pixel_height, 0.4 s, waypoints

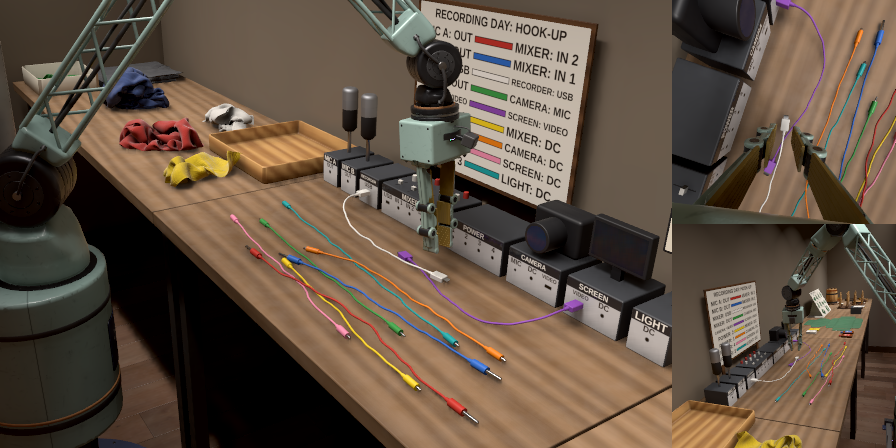R 207 598 1320, 8 99 -8, -72 0 -70, 31. Base. Camera 686, 0 40 92, 100 -1 0

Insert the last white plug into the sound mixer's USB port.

R436259041500500501497 B500500500
